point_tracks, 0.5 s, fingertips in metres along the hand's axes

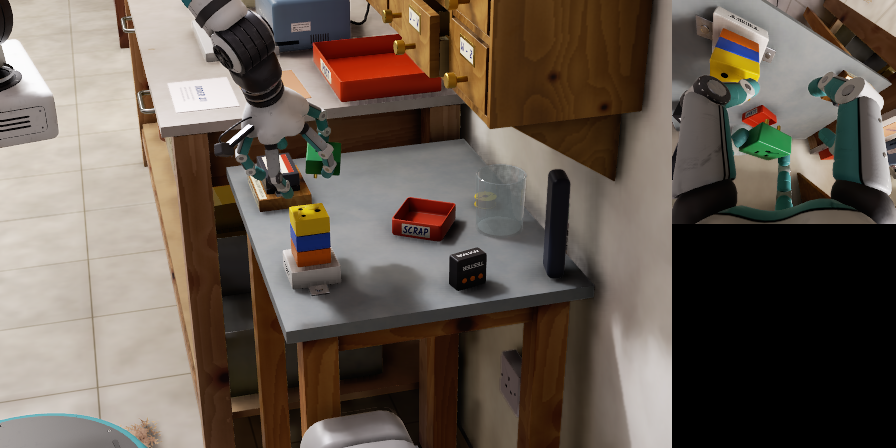R -64 -96 1749, 26 63 73, 19 -77 60, 98, tips 0 -57 147, 54 -17 147, 33 46 146, -34 47 147, -54 -18 147. Base. Camera 872, -3 -89 -45
0: (270.7, 107.3, 1.661)
1: (285.6, 190.2, 1.714)
2: (301.5, 134.2, 1.785)
3 thumb: (0.000, -0.057, 0.147)
4 index: (0.054, -0.017, 0.147)
5 middle: (0.033, 0.046, 0.146)
6 ring: (-0.034, 0.047, 0.147)
7 little: (-0.054, -0.018, 0.147)
base: (0.000, 0.000, 0.000)

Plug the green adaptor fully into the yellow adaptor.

0: (252.2, 134.5, 1.623)
1: (281.7, 219.8, 1.651)
2: (279.4, 172.8, 1.742)
5 middle: (0.034, 0.046, 0.146)
6 ring: (-0.035, 0.043, 0.146)
7 little: (-0.053, -0.014, 0.146)
